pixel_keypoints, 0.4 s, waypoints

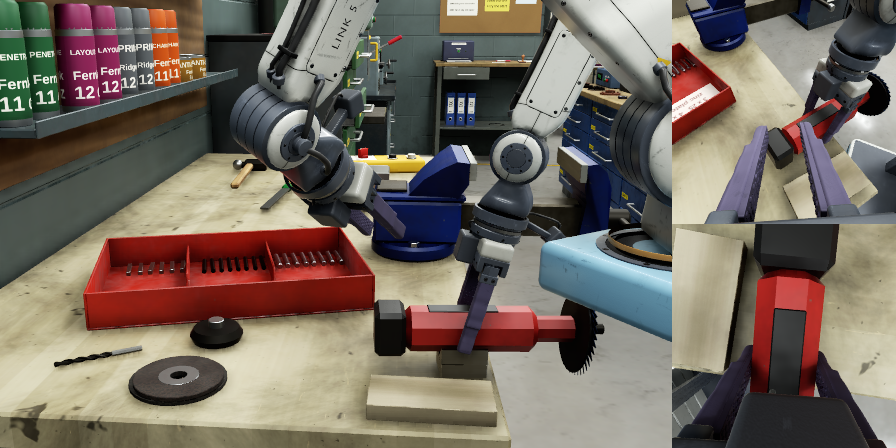R 167 144 942, -25 94 25, 2 -26 97, 55. L 53 4 852, 45 38 81, 85 9 -51, 32. Camera 444, 0 -96 -27

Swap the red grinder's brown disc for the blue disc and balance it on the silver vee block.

R651536500630685487619640512 L500439500563506500524501500
